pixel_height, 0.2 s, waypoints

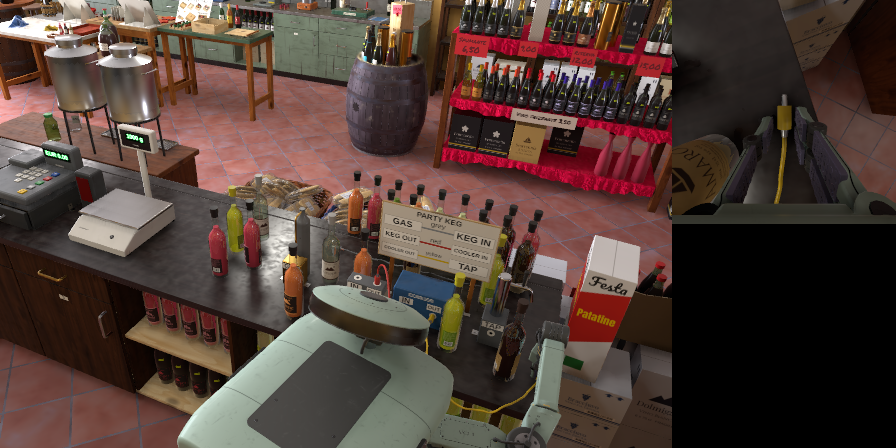R 682 1281 1145, 14 96 24, 74 6 -67, 28. Base. Camera 1306, 2 54 84, 100 -3 0

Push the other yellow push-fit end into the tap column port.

R539376026500500500472 B500500500
